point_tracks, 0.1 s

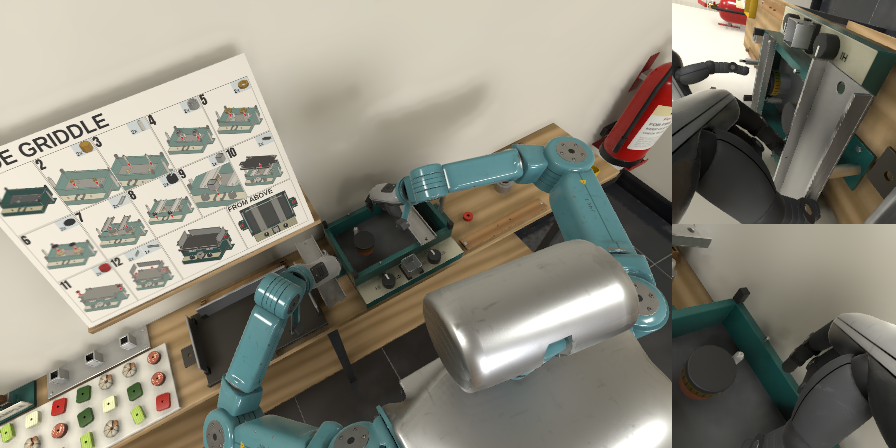R 125 -19 947, 12 55 83, -73 -52 45, 48, tips 15 3 124, 15 90 125, 7 43 74. L -39 108 893, -16 4 99, -88 44 -16, 30, tips 16 -15 124, 16 -75 125, 6 -45 63. Base. Camera 912, -12 -55 -83
0: (382.7, 186.1, 0.848)
1: (393.9, 222.3, 0.932)
2: (373.0, 208.9, 0.963)
3: (0.015, 0.003, 0.124)
4: (0.015, 0.090, 0.125)
5: (0.007, 0.043, 0.074)
10: (325.6, 272.1, 0.775)
11: (309.8, 272.3, 0.889)
12: (327.9, 262.9, 0.897)
13: (0.016, -0.015, 0.124)
14: (0.016, -0.075, 0.125)
15: (0.006, -0.045, 0.063)
base: (0.000, 0.000, 0.000)

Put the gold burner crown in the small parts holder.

0: (366.8, 192.7, 0.851)
1: (380.3, 227.4, 0.936)
2: (358.3, 215.6, 0.964)
10: (325.5, 272.0, 0.774)
11: (312.5, 270.7, 0.890)
12: (325.2, 264.1, 0.895)
13: (0.016, -0.031, 0.122)
14: (0.017, -0.059, 0.122)
15: (0.006, -0.044, 0.064)
